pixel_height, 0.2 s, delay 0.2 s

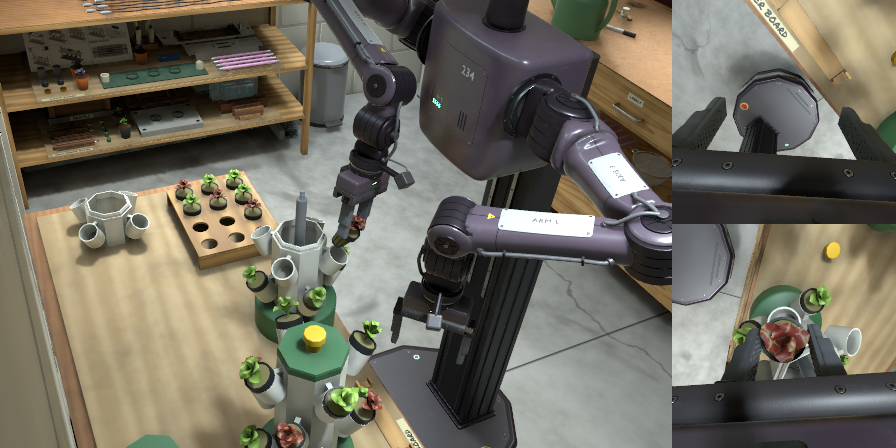R 97 847 1069, -12 98 -14, -62 -19 -76, 44. L 240 950 874, 0 100 0, -94 0 34, 110. Base. Camera 1138, 5 62 78, 100 -8 0

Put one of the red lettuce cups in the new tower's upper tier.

R353231284500500500496 L427344188 B500500500
